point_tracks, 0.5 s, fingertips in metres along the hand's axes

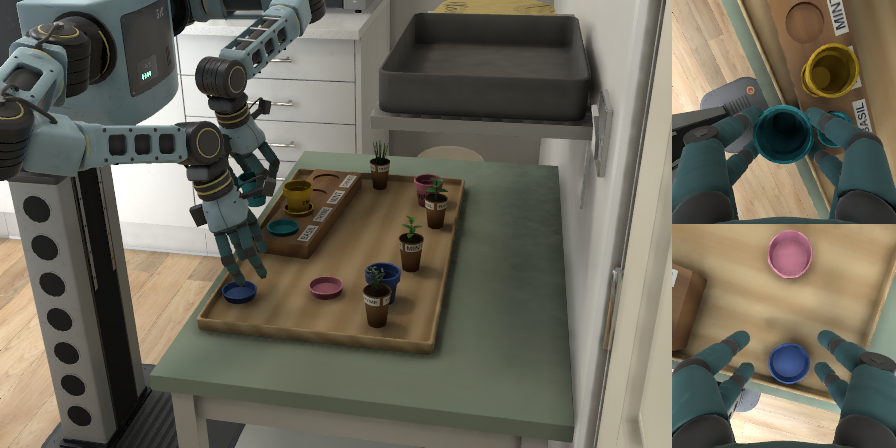R -140 61 1327, 34 83 44, 7 44 -89, 64, tips 19 -40 131, 19 40 131, -19 40 131, -19 -40 131. L -154 -84 1519, 18 75 63, 80 25 -54, 40, tips 18 28 131, 19 -28 131, -19 -29 131, -19 29 131. Base. Camera 712, -2 -89 -45
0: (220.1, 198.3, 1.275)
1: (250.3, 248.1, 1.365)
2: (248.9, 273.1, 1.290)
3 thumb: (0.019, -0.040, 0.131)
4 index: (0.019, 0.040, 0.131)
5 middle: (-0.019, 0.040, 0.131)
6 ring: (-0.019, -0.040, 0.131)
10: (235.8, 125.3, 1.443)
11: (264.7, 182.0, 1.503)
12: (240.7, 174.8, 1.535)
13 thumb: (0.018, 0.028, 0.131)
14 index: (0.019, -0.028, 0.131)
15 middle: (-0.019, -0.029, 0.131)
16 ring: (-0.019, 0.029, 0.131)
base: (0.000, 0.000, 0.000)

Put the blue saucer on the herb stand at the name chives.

0: (218.3, 201.4, 1.269)
1: (247.3, 252.2, 1.359)
2: (244.5, 277.6, 1.283)
4 index: (0.019, 0.041, 0.131)
5 middle: (-0.019, 0.041, 0.131)
6 ring: (-0.019, -0.041, 0.131)
10: (271.5, 138.9, 1.387)
11: (291.8, 193.1, 1.464)
12: (267.8, 191.6, 1.472)
13 thumb: (0.019, 0.021, 0.129)
14 index: (0.020, -0.017, 0.129)
15 middle: (-0.018, -0.016, 0.128)
16 ring: (-0.018, 0.015, 0.127)
